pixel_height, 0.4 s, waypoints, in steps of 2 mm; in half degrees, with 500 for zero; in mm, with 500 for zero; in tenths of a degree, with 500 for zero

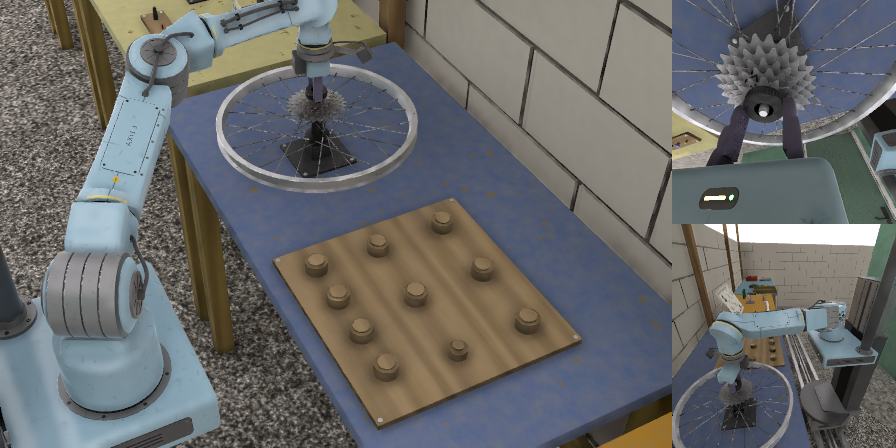R -43 984 1451, 1 100 0, 24 0 -97, 41. Base. Camera 1949, 0 67 74, 100 1 0

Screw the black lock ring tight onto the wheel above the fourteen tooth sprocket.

R317095481500504500519 B500500500
